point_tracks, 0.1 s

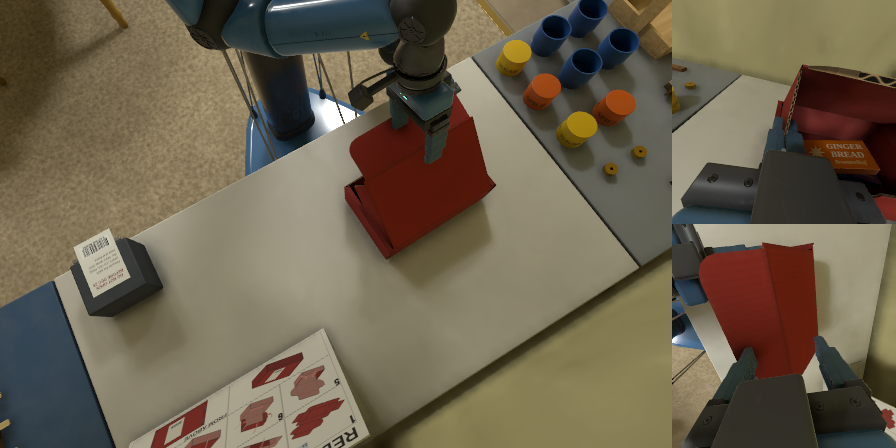R 133 -144 636, 15 45 88, 51 73 -46, 80. L 243 -172 762, 54 84 -6, -84 53 -15, 6. Base. Camera 804, -3 -26 -96
0: (418.1, 79.5, 0.530)
1: (397.5, 117.7, 0.659)
2: (434.1, 155.4, 0.613)
10: (424.1, 86.7, 0.770)
11: (452.4, 139.5, 0.760)
12: (462.8, 133.0, 0.764)
base: (0.000, 0.000, 0.000)

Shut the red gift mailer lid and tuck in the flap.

0: (419.5, 94.6, 0.549)
1: (396.0, 123.2, 0.678)
2: (430.9, 163.3, 0.640)
10: (424.9, 86.8, 0.769)
11: (454.4, 138.8, 0.760)
12: (462.4, 133.9, 0.763)
